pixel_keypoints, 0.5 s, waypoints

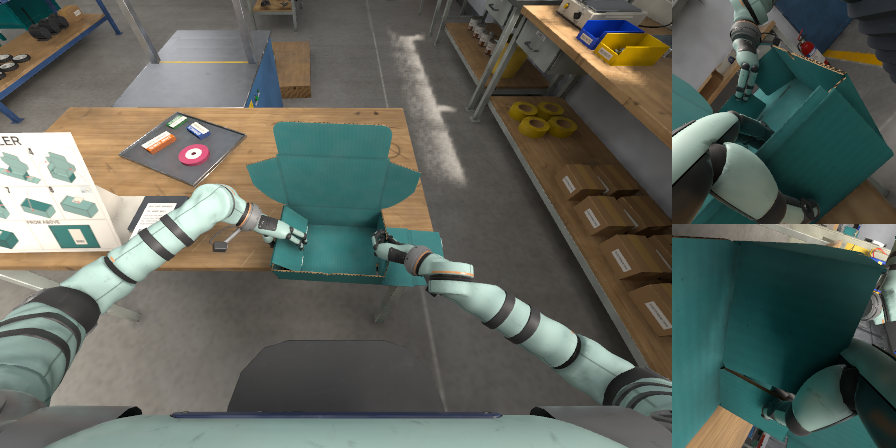R 120 30 629, 1 -48 88, -100 -1 1, 0, tips 13 31 104, 18 39 105, 3 41 104. L -123 57 635, 16 55 82, -99 5 16, 52, tips 13 -11 105, 18 -75 106, 3 -76 105. Base. Head 0 52. Camera 1403, 0 -55 -84

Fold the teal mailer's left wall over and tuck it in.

R551567515548517503540516503t509535479i497475484m501490494 L437488482437529484468528487t500505500i499503500m500503500 B500500500 E499499
